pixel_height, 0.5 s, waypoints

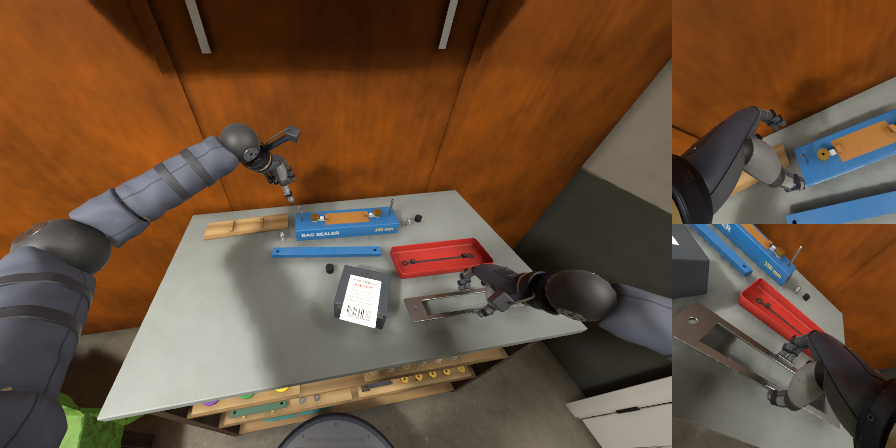R 332 501 274, 0 100 0, -15 0 99, 53, tips 15 12 124, 24 80 125, 7 80 125, -10 41 58, -21 40 53. L -132 368 545, 30 95 3, 15 -1 -99, 88, tips 15 4 124, 23 -98 125, 7 -99 125, -10 -40 66, -22 -39 60. Base. Head 0 43. Camera 547, 0 68 73, 100 0 0

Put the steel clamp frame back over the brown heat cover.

R475291069500499500485t501519498i498490499m500491498r500502498l500500500 L290188179501500500473t500487500i500513500m500514500r500500500l500500500 B500500500 E501500
